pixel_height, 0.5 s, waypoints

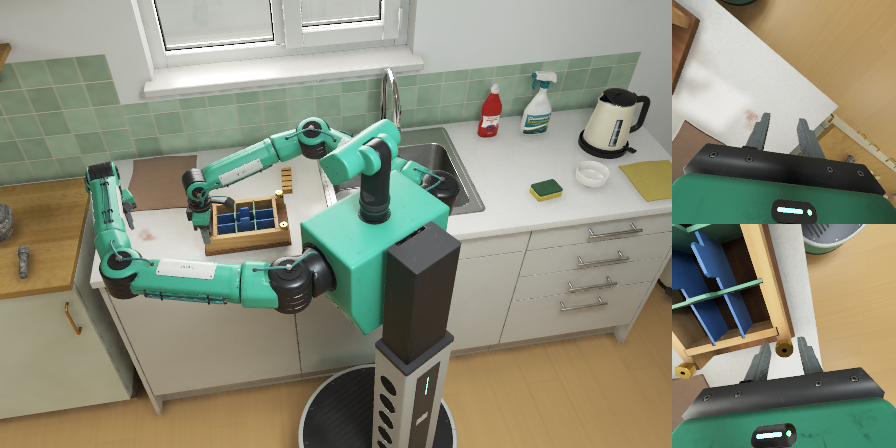R -432 1325 1325, -1 100 1, 8 1 -100, 40. L -673 1261 1290, 0 100 0, -80 0 -60, 40. Base. Camera 1408, -1 70 72, 100 2 0

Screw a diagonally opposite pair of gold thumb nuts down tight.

R207225112500496500494 L124228146500497500494 B500500500
